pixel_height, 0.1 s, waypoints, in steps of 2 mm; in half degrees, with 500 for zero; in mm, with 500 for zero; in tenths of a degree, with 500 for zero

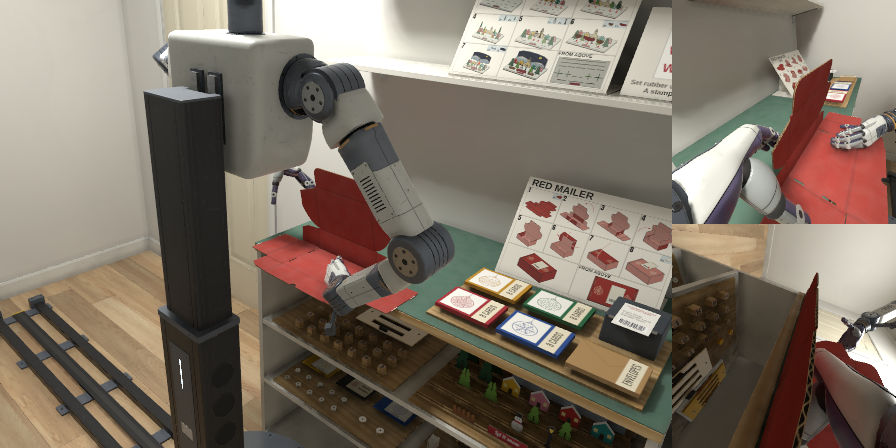R 75 717 1273, 62 33 72, -74 -6 67, 96, tips 13 -12 122, 21 101 125, 4 106 125, -12 107 122, -28 104 102. L -109 560 1485, 19 86 -47, -98 14 -15, 96, tips 15 12 123, 21 -105 124, 4 -107 125, -13 -107 122, -28 -104 102. Base. Camera 1590, 1 40 92, 100 -4 0

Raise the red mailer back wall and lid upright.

R354283431496499499489t505503501i510490502m500500500r500500500l500500500 L290206503515523494500t500499500i500509502m500499500 B500500500
